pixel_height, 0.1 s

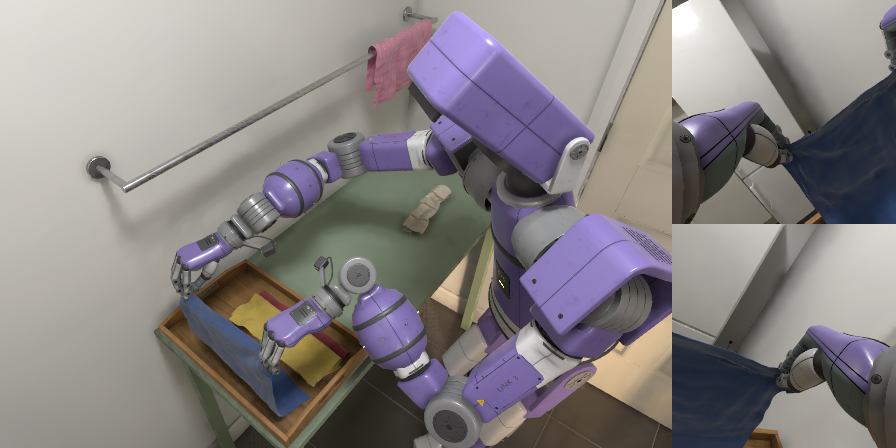R -326 747 611, -42 87 -28, -73 -50 -46, 0, tips 14 41 125, 21 50 126, 4 50 127, -13 47 122. L -139 747 455, -43 86 -26, 67 50 55, 0, tips 15 -41 125, 22 -51 126, 3 -49 126, -12 -47 121. Base. Camera 972, -1 68 74, 100 2 0

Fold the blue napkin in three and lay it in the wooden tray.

R186296217502499498500t503516494i499490496m501494497 L266362216502500499500t501483494i498510496m501507496r500499500 B500500500
